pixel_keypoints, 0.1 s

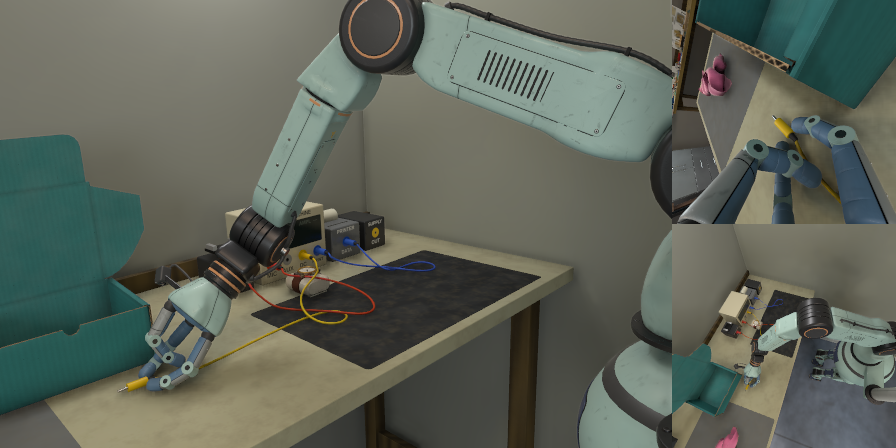R -262 206 764, -60 76 -26, 56 63 53, 29, tips 0 28 103, 18 8 147, -18 8 146. Base. Camera 391, -5 -97 -24

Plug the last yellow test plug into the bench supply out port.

R369621500301713504322732496i486496496m513498498 B500500500
